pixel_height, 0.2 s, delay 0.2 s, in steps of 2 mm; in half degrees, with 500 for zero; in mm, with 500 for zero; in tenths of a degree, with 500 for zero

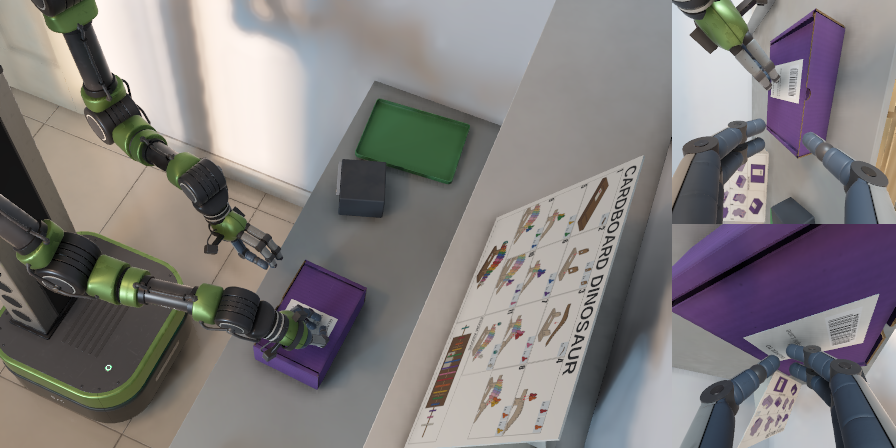R 17 1592 723, 48 76 43, -70 3 72, 8, tips 0 -13 145, 12 11 147, -12 13 147. L -93 1548 856, 73 51 -46, -45 86 24, 40, tips 0 29 145, 12 -28 146, -12 -28 147. Base. Camera 2471, 3 85 52, 100 -4 0

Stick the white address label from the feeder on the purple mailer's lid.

R304317442500500500501t500500500i500501500m500500499 L277219473496506502501t500500500i500500500m500499500 B500500500
